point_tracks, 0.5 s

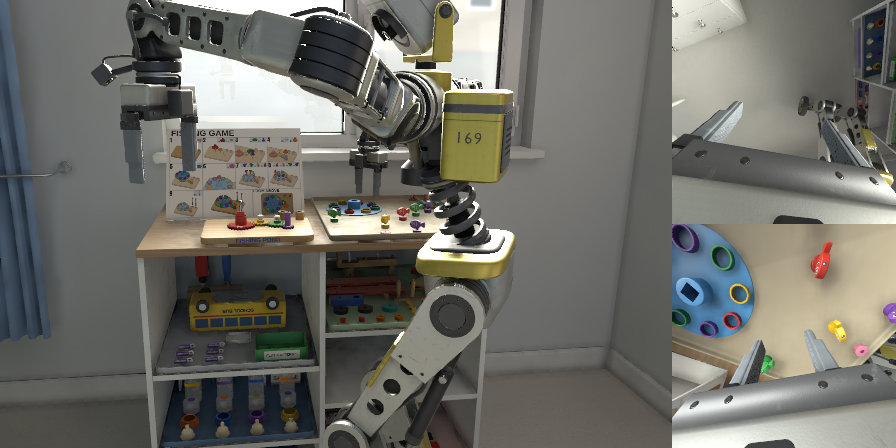R 95 -99 1788, -1 97 25, 74 18 -65, 56. L -251 -81 872, -1 97 24, 37 -22 90, 110. Base. Camera 1197, 1 -97 -24
0: (367.5, 150.0, 1.759)
1: (356.9, 188.2, 1.813)
2: (376.4, 191.8, 1.764)
10: (158.6, 83.4, 0.842)
11: (190.2, 161.7, 0.930)
12: (133.7, 174.2, 0.813)
base: (0.000, 0.000, 0.000)

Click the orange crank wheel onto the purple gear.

0: (412.2, 147.0, 1.825)
1: (404.4, 183.5, 1.888)
2: (416.9, 187.7, 1.821)
10: (158.7, 83.3, 0.842)
11: (190.2, 161.7, 0.930)
12: (133.8, 174.1, 0.813)
